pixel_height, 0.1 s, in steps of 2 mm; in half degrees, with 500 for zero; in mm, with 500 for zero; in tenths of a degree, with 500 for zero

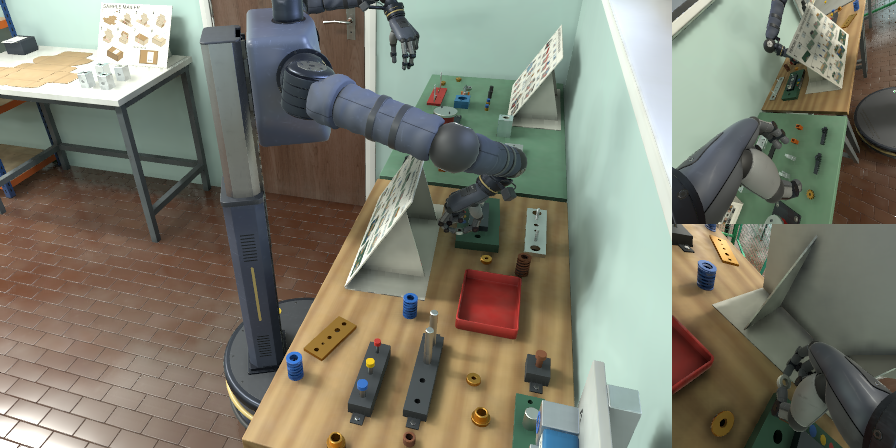R 281 814 1132, 0 100 0, -100 0 8, 8, tips 17 31 106, 18 63 107, 6 44 64, -10 42 58, -22 41 52. L 189 579 1770, 0 100 0, -45 0 89, 57, tips 15 -11 124, 24 -82 125, 6 -83 126, -10 -40 66, -21 -40 59. Base. Camera 1672, -2 56 83, 100 4 0

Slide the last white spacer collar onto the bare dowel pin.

R460230431501518500496t500501499i501496499m500499501r500500500l500500500 L399061547500500500499t500500500i500500500m500500500r500500500l500500500 B500500500
